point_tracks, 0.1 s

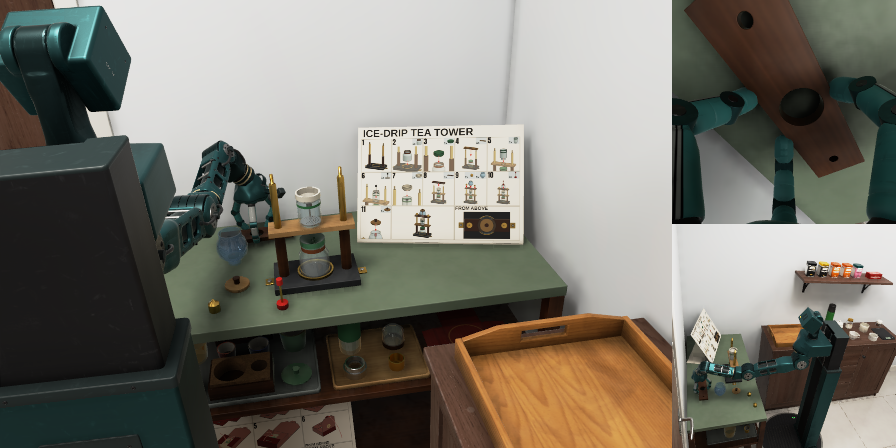R -218 13 1525, 7 88 47, -80 33 -50, 61, tips 0 -34 151, 44 25 153, -27 16 150. Base. Camera 743, -7 -88 -47
0: (249.2, 188.1, 1.468)
1: (268.2, 223.0, 1.545)
2: (242.4, 232.9, 1.505)
3: (0.000, -0.034, 0.151)
4: (0.044, 0.025, 0.153)
5: (-0.027, 0.016, 0.150)
base: (0.000, 0.000, 0.000)

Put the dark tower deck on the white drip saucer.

0: (248.2, 182.1, 1.460)
1: (265.1, 218.3, 1.533)
2: (243.9, 226.4, 1.500)
3: (0.000, -0.027, 0.149)
4: (0.020, 0.011, 0.148)
5: (-0.017, 0.010, 0.146)
base: (0.000, 0.000, 0.001)
